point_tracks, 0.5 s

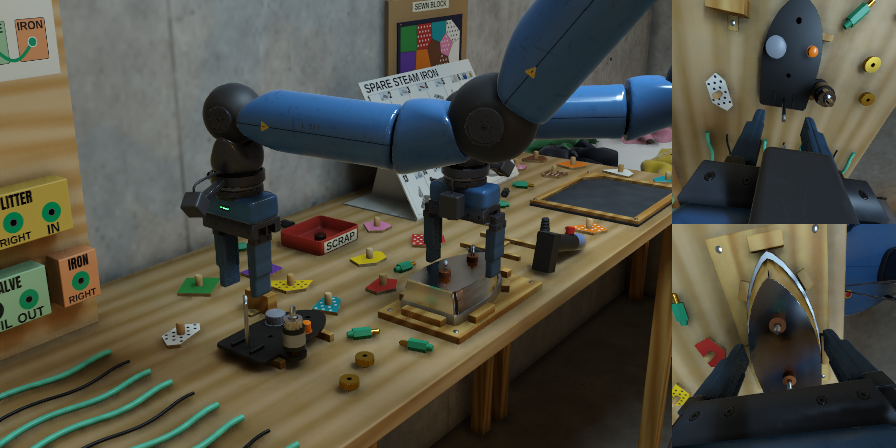R 192 55 1245, 2 95 32, 77 19 -61, 94. L -120 75 1081, 3 94 33, 76 20 -62, 48. Base. Camera 536, -2 -94 -33
0: (463.8, 183.3, 1.206)
1: (430.0, 251.2, 1.280)
2: (494.8, 267.5, 1.211)
10: (238.0, 192.9, 1.041)
11: (261.9, 286.0, 1.060)
12: (226.5, 273.8, 1.102)
base: (0.000, 0.000, 0.000)

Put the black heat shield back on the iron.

0: (464.3, 158.6, 1.194)
1: (430.0, 228.5, 1.268)
2: (495.4, 243.8, 1.198)
